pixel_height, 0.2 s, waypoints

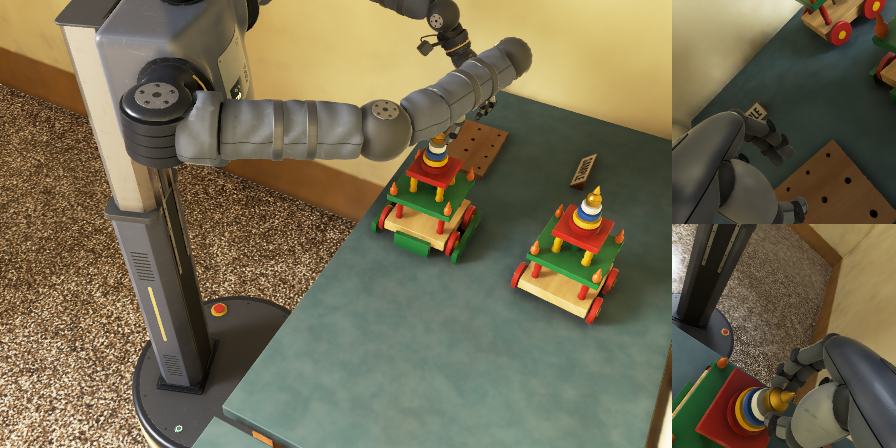R 207 844 1076, 1 100 -1, -88 1 48, 21, tips 15 29 124, 24 66 125, 6 64 125, -10 40 66, -21 39 60. L 312 949 1310, 0 100 0, -79 0 61, 40, tips 15 -19 124, 24 -74 125, 7 -74 125, -10 -40 66, -22 -39 59. Base. Camera 1101, 0 71 70, 100 0 0

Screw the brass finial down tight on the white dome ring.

R439134257501547500481t502523491i498489496m500490495r500500497l500500498 L468108152500500500499t500500500i500499500m500499500r500500500l501500500 B500500500
